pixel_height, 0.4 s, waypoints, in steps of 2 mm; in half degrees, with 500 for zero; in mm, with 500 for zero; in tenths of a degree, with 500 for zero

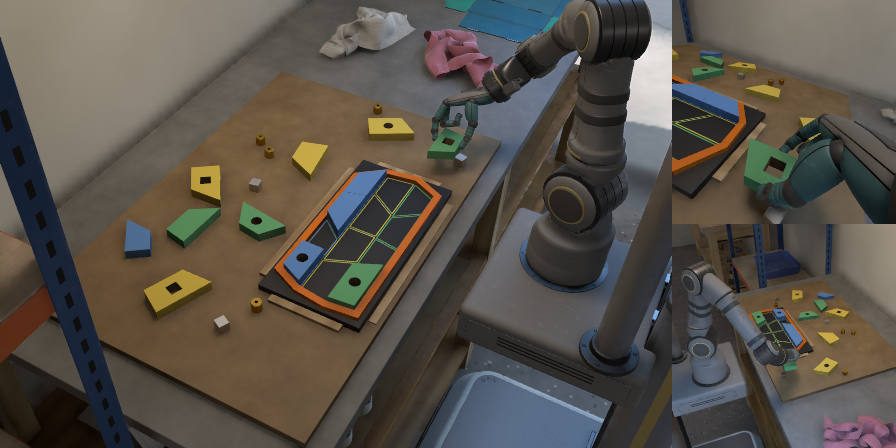R 222 883 1164, -26 85 -47, -87 0 49, 26, tips 13 12 105, 13 65 105, 5 37 53. Base. Camera 1798, 1 69 73, 100 -1 0

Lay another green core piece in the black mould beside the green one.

R448139458500500500485t501511499i501489499m500500500 B499609501
